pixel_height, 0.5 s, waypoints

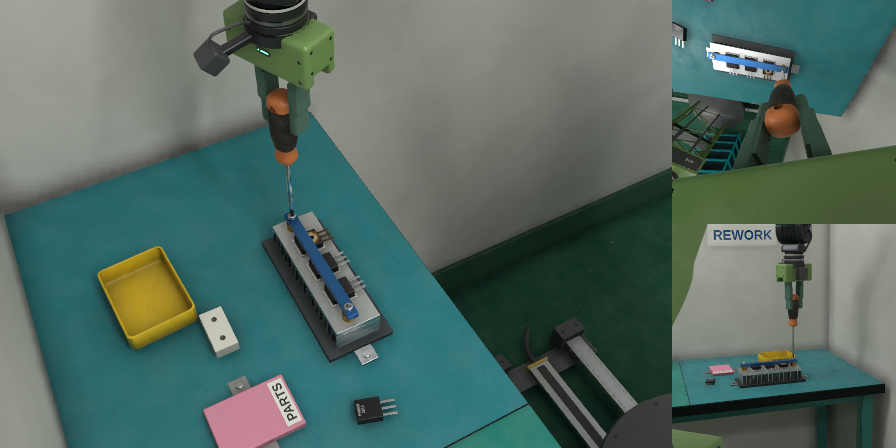R -62 544 615, 0 100 0, -79 0 61, 31. Base. Camera 769, -1 76 65, 100 1 0

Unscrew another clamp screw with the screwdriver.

R284125221500421500469 B500500500
